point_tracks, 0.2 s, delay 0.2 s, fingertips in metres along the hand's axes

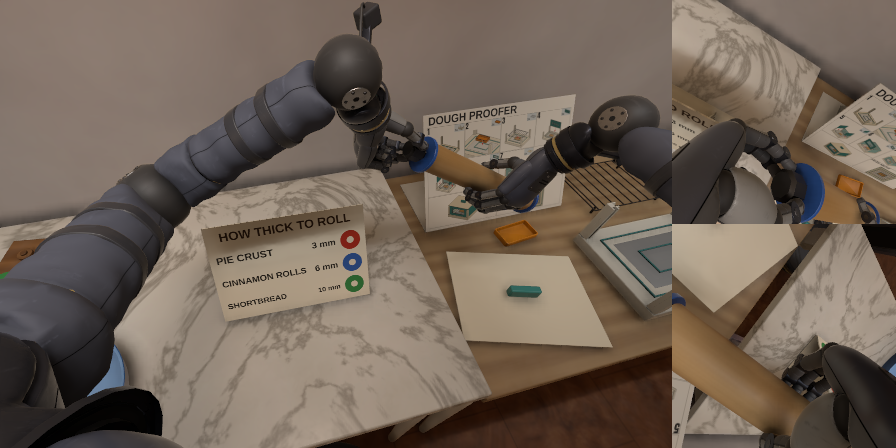R 283 -82 630, -45 -26 85, -27 95 14, 41, tips 16 18 124, 21 74 125, 4 74 125, -12 75 122, -27 72 109. L 124 -124 535, 84 21 50, 52 -9 -85, 25, tips 15 -28 124, 24 -67 125, 6 -69 125, -10 -43 56, -22 -42 51. Base. Camera 659, 0 -64 -77
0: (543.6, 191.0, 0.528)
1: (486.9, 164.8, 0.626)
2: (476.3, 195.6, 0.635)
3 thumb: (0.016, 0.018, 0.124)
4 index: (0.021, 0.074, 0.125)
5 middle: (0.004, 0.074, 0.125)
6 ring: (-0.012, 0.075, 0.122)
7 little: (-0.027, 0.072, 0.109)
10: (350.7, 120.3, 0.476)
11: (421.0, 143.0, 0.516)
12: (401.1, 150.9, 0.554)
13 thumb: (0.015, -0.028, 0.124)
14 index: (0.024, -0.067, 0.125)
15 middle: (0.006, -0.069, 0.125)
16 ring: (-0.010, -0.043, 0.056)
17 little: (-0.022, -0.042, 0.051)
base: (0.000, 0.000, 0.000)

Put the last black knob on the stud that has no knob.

0: (544.0, 190.7, 0.526)
1: (485.8, 168.1, 0.625)
2: (477.7, 191.6, 0.632)
3 thumb: (0.016, 0.061, 0.108)
4 index: (0.020, 0.052, 0.119)
5 middle: (0.005, 0.060, 0.120)
6 ring: (-0.012, 0.068, 0.120)
7 little: (-0.027, 0.070, 0.109)
10: (352.1, 120.4, 0.476)
11: (418.8, 144.4, 0.522)
12: (405.3, 149.7, 0.548)
13 thumb: (0.014, -0.035, 0.123)
14 index: (0.023, -0.065, 0.125)
15 middle: (0.007, -0.063, 0.123)
17 little: (-0.021, -0.042, 0.051)
